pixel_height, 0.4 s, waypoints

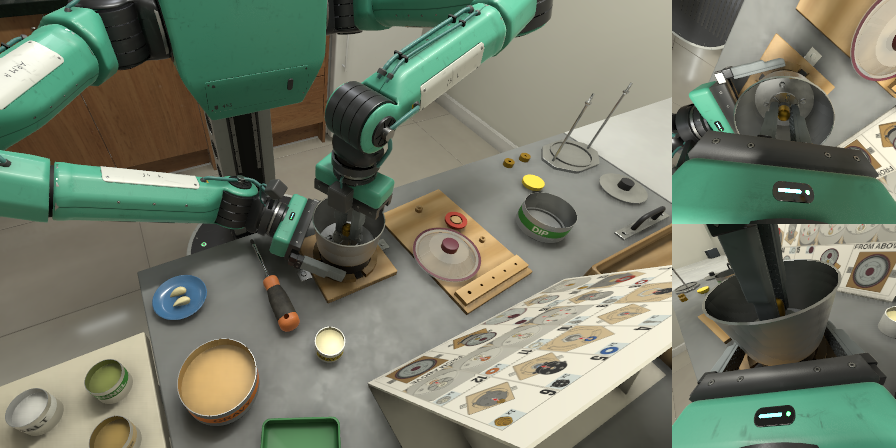R 46 512 413, 94 26 -22, -23 1 -97, 110. L 47 463 416, 0 100 0, 82 0 -57, 17. Base. Camera 550, 4 74 67, 100 -6 0

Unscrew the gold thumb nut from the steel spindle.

R344246038 L347225091500516501492 B500500500
